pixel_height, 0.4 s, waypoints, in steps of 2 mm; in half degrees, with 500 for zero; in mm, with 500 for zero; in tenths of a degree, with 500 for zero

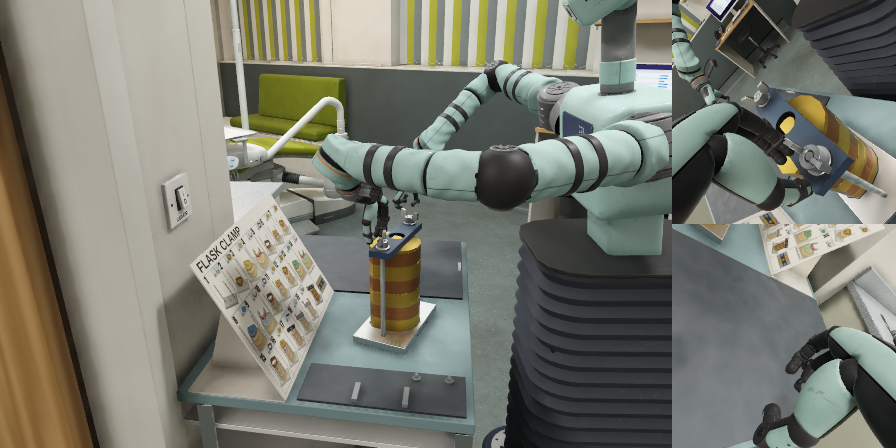R 190 517 1488, 0 100 0, -82 0 -57, 21, tips 13 16 91, 14 63 91, 6 36 63. L 63 393 977, 0 100 1, -58 1 -82, 26, tips 13 -20 104, 16 -59 105, 4 -58 105. Base. Camera 1396, -1 35 94, 100 4 0

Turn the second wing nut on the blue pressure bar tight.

R406207440500500500501t500499499i500500500m500500500 L375234501500501500501t499501500i503499500m500500500 B500500500
